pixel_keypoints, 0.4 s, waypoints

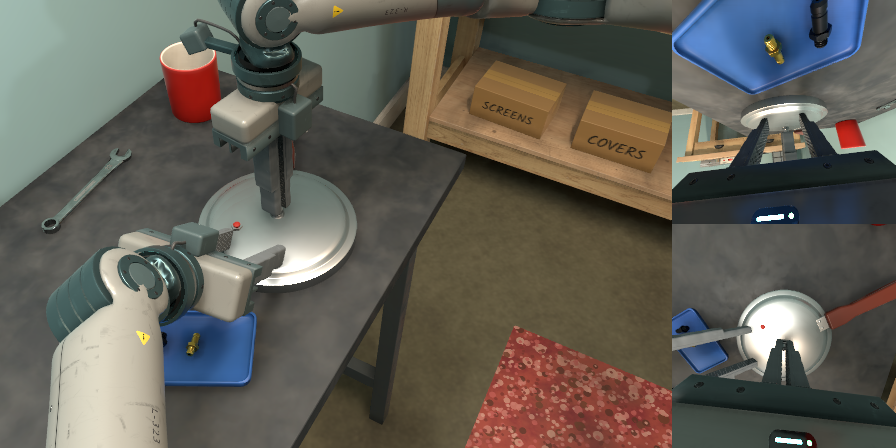R -73 -30 767, -2 68 73, 58 -59 56, 7. L -100 28 733, 29 -13 95, -93 -28 24, 57. Camera 599, 2 -68 -73

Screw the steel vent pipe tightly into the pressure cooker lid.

R434345502431463512448465491 L364572511387530509442557511
